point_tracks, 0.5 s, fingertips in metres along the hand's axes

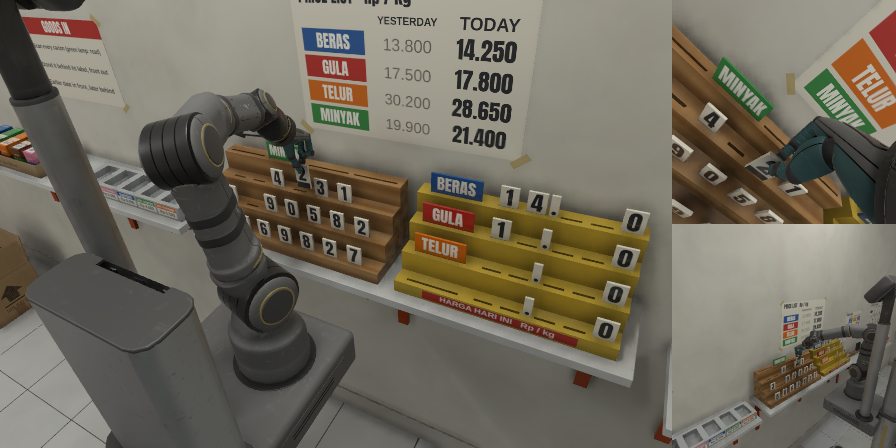R -77 -131 1092, 13 78 62, 55 -57 60, 0, tips 12 30 105, 14 44 106, 5 36 60. Base. Camera 1585, -9 -81 -57
0: (291.0, 116.5, 1.018)
1: (298.3, 167.2, 1.086)
2: (303.6, 162.8, 1.098)
3 thumb: (0.012, 0.030, 0.105)
4 index: (0.014, 0.044, 0.106)
5 middle: (0.005, 0.036, 0.060)
base: (0.000, 0.000, 0.000)

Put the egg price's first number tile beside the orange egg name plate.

0: (342.4, 130.6, 0.947)
1: (346.6, 184.0, 1.015)
2: (351.7, 179.1, 1.027)
3 thumb: (0.013, 0.034, 0.104)
4 index: (0.013, 0.044, 0.105)
